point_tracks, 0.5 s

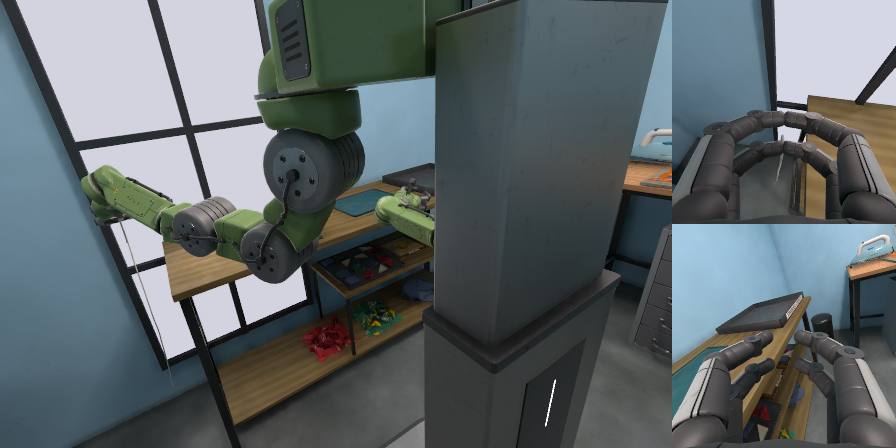R 309 -104 1178, 58 -26 77, 79 41 -46, 22, tips 18 -19 147, 18 19 146, -18 19 146, -18 -19 146. L -645 -28 930, -49 23 84, 77 -33 54, 0, tips 18 5 132, 18 -5 132, -18 -7 132, -18 5 132. Base. Camera 1290, -11 -92 -38
0: (404.3, 201.6, 1.085)
1: (412.4, 193.1, 1.188)
2: (422.6, 197.2, 1.168)
3: (0.018, -0.019, 0.147)
4: (0.018, 0.019, 0.146)
5: (-0.018, 0.019, 0.146)
6: (-0.018, -0.019, 0.146)
10: (112.5, 201.7, 0.830)
11: (120.6, 212.3, 0.936)
12: (112.8, 214.4, 0.925)
13: (0.018, 0.005, 0.132)
14: (0.018, -0.005, 0.132)
15: (-0.018, -0.007, 0.132)
16: (-0.018, 0.005, 0.132)
base: (0.000, 0.000, 0.000)

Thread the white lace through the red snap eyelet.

0: (380.6, 210.0, 1.064)
1: (379.0, 200.0, 1.178)
2: (390.4, 201.8, 1.169)
4: (0.018, 0.019, 0.147)
5: (-0.018, 0.019, 0.147)
6: (-0.018, -0.019, 0.147)
10: (150.2, 189.6, 0.900)
11: (160.6, 198.8, 1.014)
12: (153.7, 200.2, 1.007)
13: (0.018, -0.004, 0.126)
14: (0.018, 0.008, 0.123)
15: (-0.018, 0.006, 0.124)
16: (-0.018, -0.007, 0.124)
